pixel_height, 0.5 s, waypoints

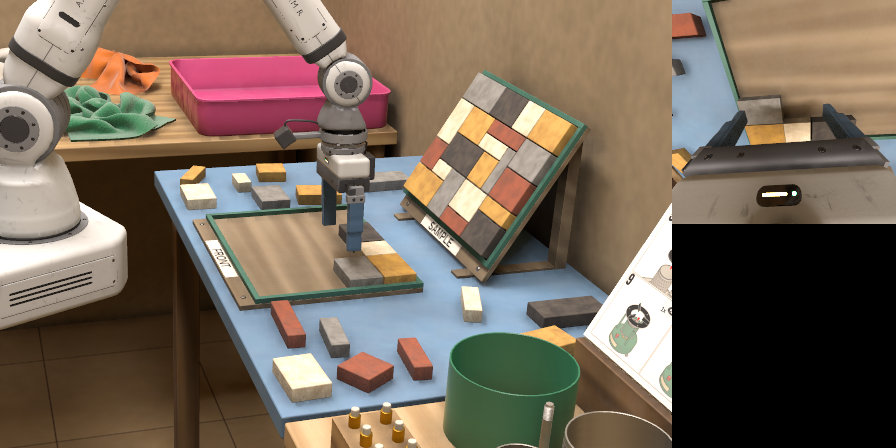R 36 591 1467, 3 100 -6, -30 6 95, 110. Camera 661, 2 37 93, 100 -5 0

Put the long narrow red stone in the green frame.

R287293053507503503500
